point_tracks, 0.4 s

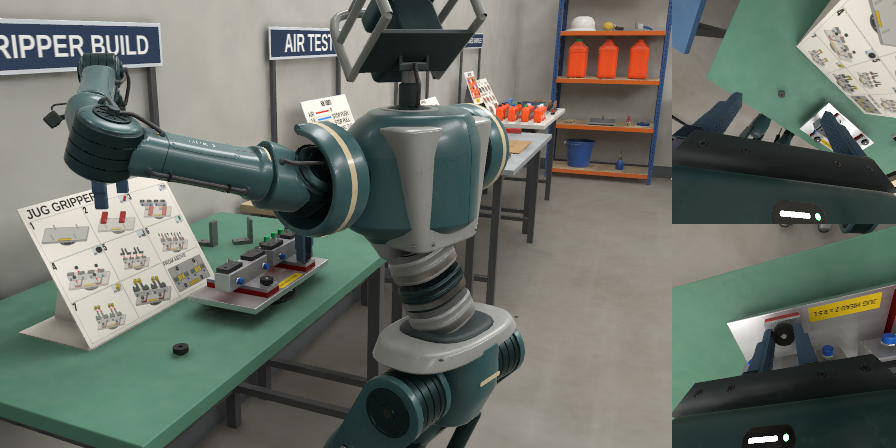R -76 72 1592, 0 97 25, -42 23 -88, 27. L -392 -53 1162, 0 96 27, -2 -27 96, 110. Base. Camera 578, 0 -96 -27
0: (302.9, 204.2, 1.562)
1: (308.0, 250.3, 1.613)
2: (299.0, 255.6, 1.571)
10: (104.8, 124.2, 1.130)
11: (122.1, 184.8, 1.225)
12: (99.5, 201.8, 1.100)
base: (0.000, 0.000, 0.000)

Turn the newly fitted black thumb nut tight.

0: (302.5, 204.2, 1.562)
1: (307.6, 252.6, 1.594)
2: (299.4, 253.2, 1.589)
10: (104.8, 124.2, 1.130)
11: (122.1, 184.8, 1.225)
12: (99.4, 201.8, 1.100)
